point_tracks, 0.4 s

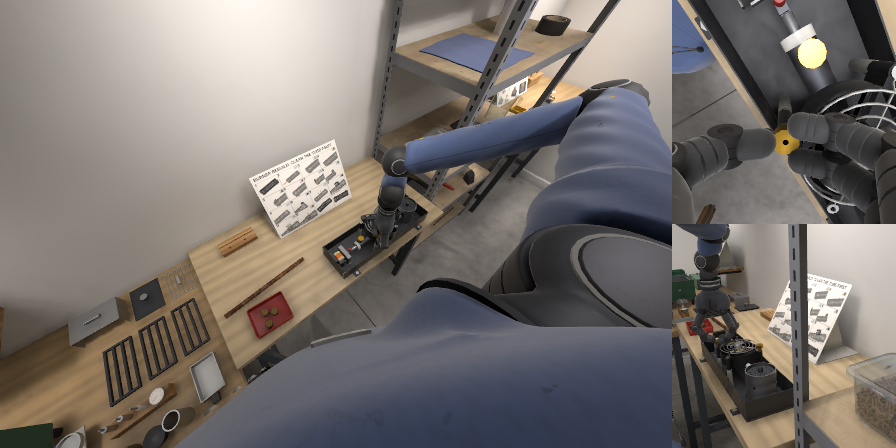R 172 54 900, 1 57 82, -7 -82 57, 8, tips 0 -18 158, 15 12 160, -15 14 161. Base. Head -24 55. Camera 1723, 0 -57 -82
0: (382.8, 218.9, 0.801)
1: (378.4, 239.4, 0.892)
2: (377.1, 233.4, 0.908)
3: (0.000, -0.018, 0.158)
4: (0.015, 0.012, 0.160)
5: (-0.015, 0.014, 0.161)
base: (0.000, 0.000, 0.000)
head: (-0.417, 0.957)

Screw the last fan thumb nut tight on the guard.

0: (382.8, 218.9, 0.802)
1: (378.8, 241.4, 0.887)
2: (376.7, 231.4, 0.914)
3: (0.000, -0.025, 0.159)
4: (0.015, 0.024, 0.160)
5: (-0.015, 0.023, 0.160)
